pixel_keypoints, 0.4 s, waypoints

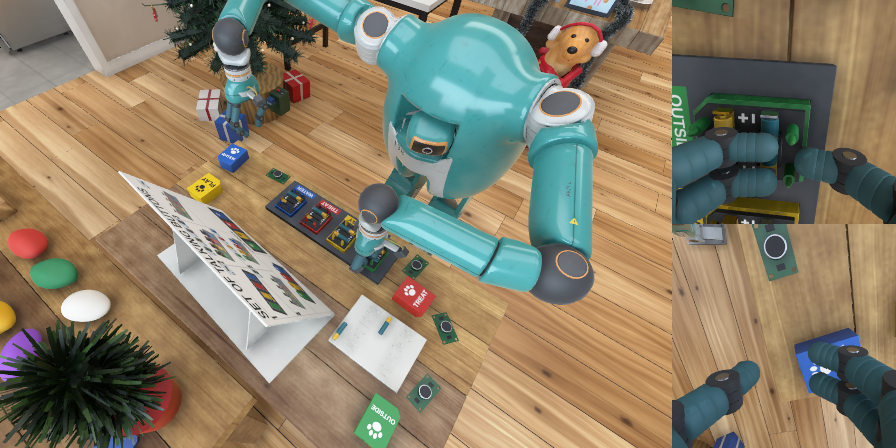R -236 -270 890, -3 58 81, -71 56 -43, 32, tips 0 -25 145, 12 24 147, -12 25 147. L 75 83 778, 0 51 86, -60 68 -41, 9, tips 0 15 129, 12 -11 125, -12 -11 125. Base. Camera 711, 4 -58 -82

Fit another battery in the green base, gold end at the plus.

R404293498423346501404360497t500500500i500500500m500500500 L535515499526560496534542501t500501500i500492512m500491512 B500500500
